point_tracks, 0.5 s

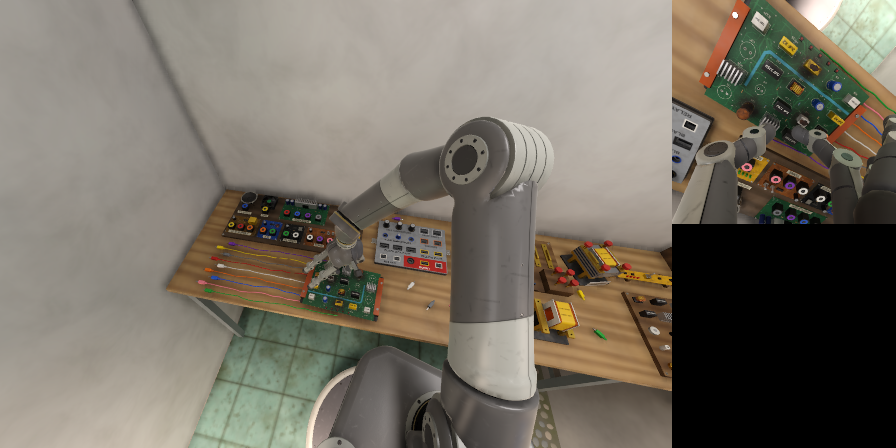R 24 157 908, -4 60 80, -94 25 -23, 21, tips 0 -23 176, 30 124 157, 0 21 178, -30 124 157. Base. Head 26 53. Camera 930, 0 -59 -80
0: (344.1, 250.0, 0.812)
1: (347.3, 266.0, 0.913)
2: (336.4, 269.4, 0.904)
3: (0.000, -0.023, 0.176)
4: (0.030, 0.124, 0.157)
5: (0.000, 0.021, 0.178)
6: (-0.030, 0.124, 0.157)
base: (0.000, 0.000, 0.000)
head: (0.457, 0.934)

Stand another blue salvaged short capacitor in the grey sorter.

0: (327.4, 268.6, 0.822)
1: (332.6, 282.8, 0.922)
2: (321.5, 285.7, 0.914)
5: (0.000, 0.020, 0.177)
head: (0.454, 0.934)
